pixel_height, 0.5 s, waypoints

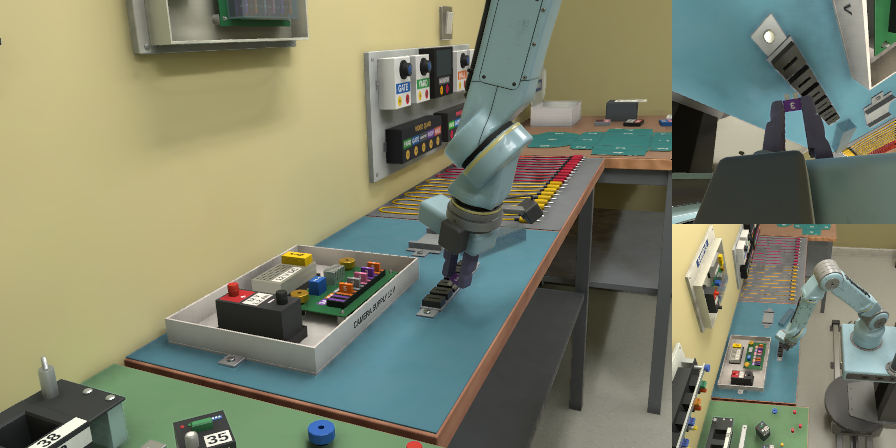R 152 304 788, -10 95 29, -58 -29 76, 17. Base. Camera 342, -2 27 96, 100 6 0

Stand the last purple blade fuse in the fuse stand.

R466256042535480449483 B500500500
